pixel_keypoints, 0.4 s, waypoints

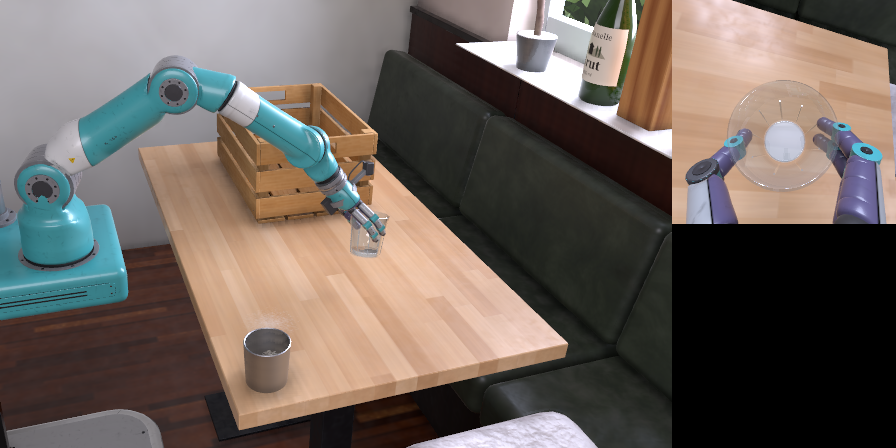R 62 10 1497, 51 68 52, 52 23 -82, 63, tips 0 -40 122, 10 39 123, -10 36 123. Camera 1600, 6 -88 -47

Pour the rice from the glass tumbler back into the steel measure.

R504463516526502518545520529t500528494i500477497m500479496
